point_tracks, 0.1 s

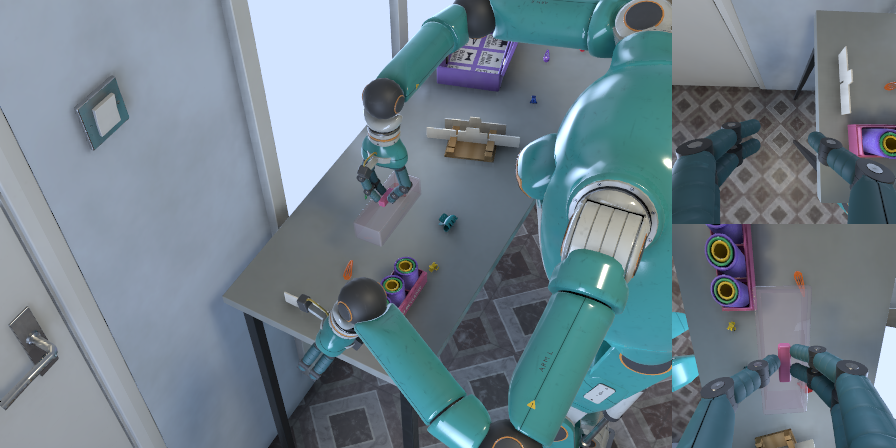R 97 -58 1715, 6 69 72, -86 -33 39, 9, tips 0 -13 145, 12 14 146, -12 13 147. L -23 219 1508, -26 45 86, 55 -66 51, 50, tips 0 34 145, 12 -33 146, -12 -33 146. Base. Camera 1396, -9 -66 -75
0: (383.5, 146.7, 1.628)
1: (391.6, 195.5, 1.709)
2: (378.3, 190.7, 1.720)
3: (0.000, -0.013, 0.145)
4: (0.012, 0.014, 0.146)
5: (-0.012, 0.013, 0.147)
10: (340.7, 326.9, 1.405)
11: (333.2, 336.3, 1.526)
12: (310.1, 366.4, 1.490)
13: (0.000, 0.034, 0.145)
14: (0.012, -0.033, 0.146)
15: (-0.012, -0.033, 0.146)
base: (0.000, 0.000, 0.000)

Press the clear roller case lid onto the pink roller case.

0: (384.5, 166.3, 1.589)
1: (390.5, 214.5, 1.672)
2: (381.2, 211.1, 1.679)
3: (0.000, -0.002, 0.141)
4: (0.012, 0.007, 0.143)
5: (-0.012, 0.004, 0.144)
10: (340.7, 327.1, 1.405)
11: (333.3, 336.2, 1.526)
12: (310.0, 366.6, 1.490)
15: (-0.012, -0.032, 0.146)
